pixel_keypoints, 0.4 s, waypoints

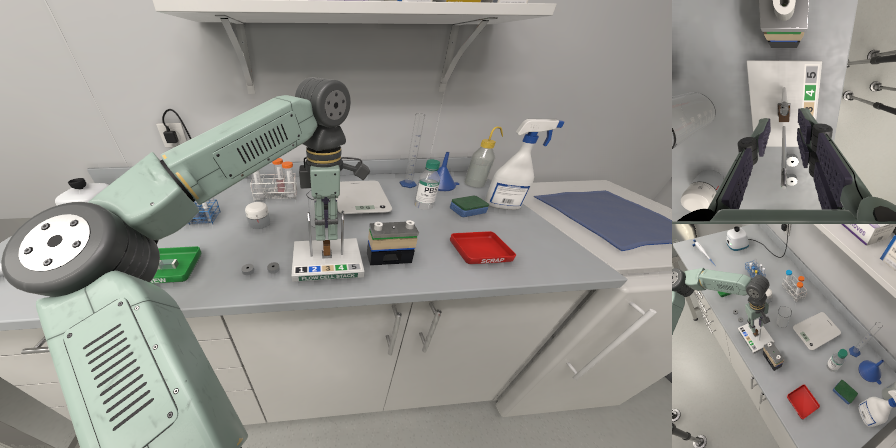R -22 5 545, 0 82 57, 8 57 -82, 33. Base. Camera 420, 0 -82 -57

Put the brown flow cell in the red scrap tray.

R489455549490515541491537545 B500500500
